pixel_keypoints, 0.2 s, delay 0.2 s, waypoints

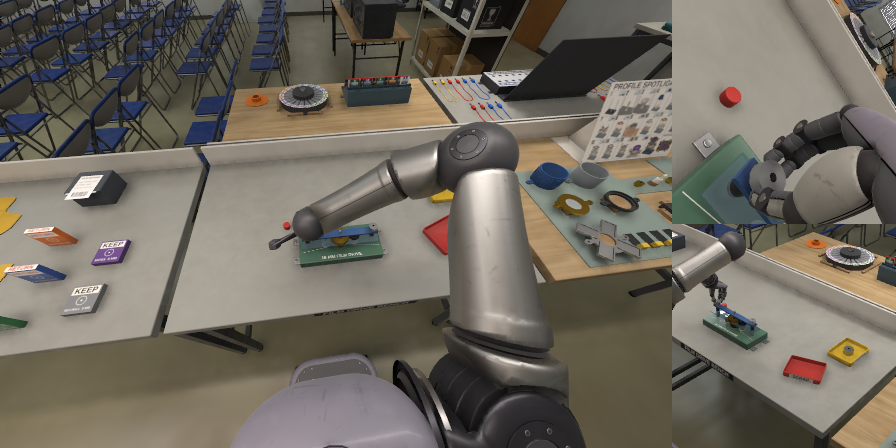R -87 26 649, 1 57 82, -24 -80 56, 17, tips 13 24 104, 20 54 105, 5 53 105, -8 36 47. Base. Head -8 55. Camera 1450, 0 -57 -82

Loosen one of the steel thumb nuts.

R464473498472521496466503500t500496500i500504500m500504501r500499501 B500500500 E505495
